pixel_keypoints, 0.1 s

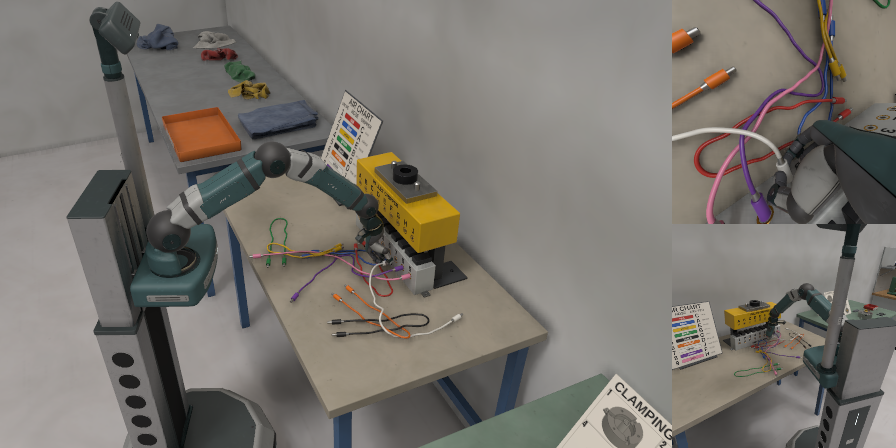R 172 135 1928, 63 77 9, -36 18 92, 3, tips 18 34 106, 19 57 107, 7 45 62. Base. Camera 2060, -1 -83 -56

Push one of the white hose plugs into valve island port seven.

R527519502553558504551560499t502510496i501491494m500500500 B500500500
